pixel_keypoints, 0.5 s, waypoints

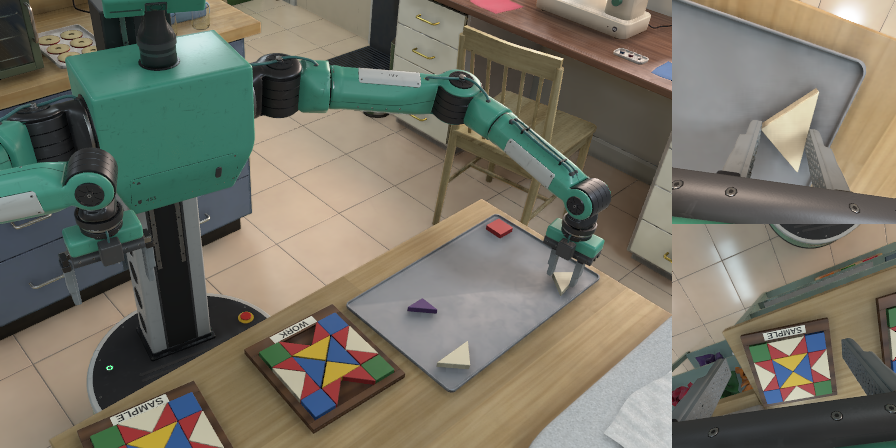R -363 98 1166, -4 78 62, 86 -29 41, 110. L 501 113 1579, -4 79 62, 75 44 -50, 44. Base. Camera 1853, 4 -79 -62

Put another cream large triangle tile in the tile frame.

R267502500238607500317569500 L731496475730570477706552475 B500500500
